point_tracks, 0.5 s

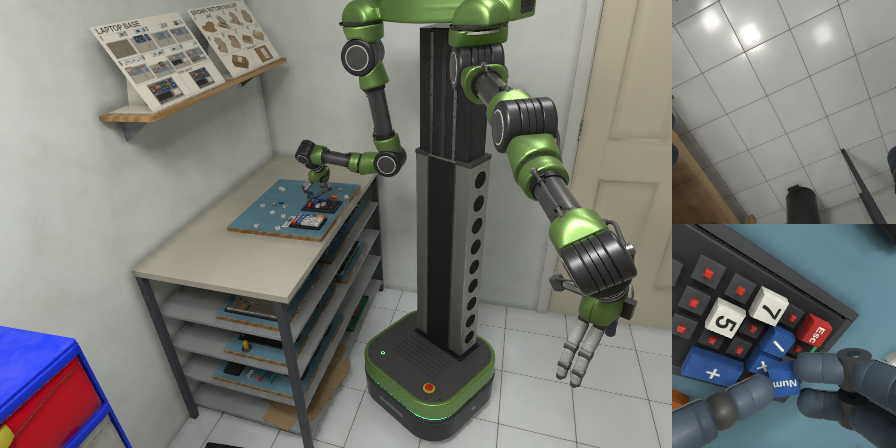R -90 -118 1923, -18 75 63, -94 6 -33, 11, tips 0 -14 129, 12 14 131, -12 14 131. L 440 219 769, 10 86 50, 77 -38 51, 126, tips 0 75 145, 12 -74 147, -12 -74 147. Base. Camera 906, -10 -86 -49
0: (318.4, 172.6, 1.847)
1: (317.5, 195.4, 1.928)
2: (310.7, 195.7, 1.918)
3: (0.000, -0.014, 0.129)
4: (0.012, 0.014, 0.131)
5: (-0.012, 0.014, 0.131)
10: (604.1, 295.9, 0.709)
11: (609.4, 328.9, 0.806)
12: (568.4, 373.6, 0.732)
13: (0.000, 0.075, 0.145)
14: (0.012, -0.074, 0.147)
15: (-0.012, -0.074, 0.147)
base: (0.000, 0.000, 0.000)

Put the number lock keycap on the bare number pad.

0: (309.7, 175.3, 1.849)
1: (313.8, 199.9, 1.917)
2: (311.9, 202.1, 1.901)
3: (0.000, -0.012, 0.128)
4: (0.012, 0.012, 0.130)
5: (-0.012, 0.011, 0.129)
10: (603.9, 295.8, 0.709)
11: (609.2, 328.8, 0.806)
12: (568.3, 373.5, 0.732)
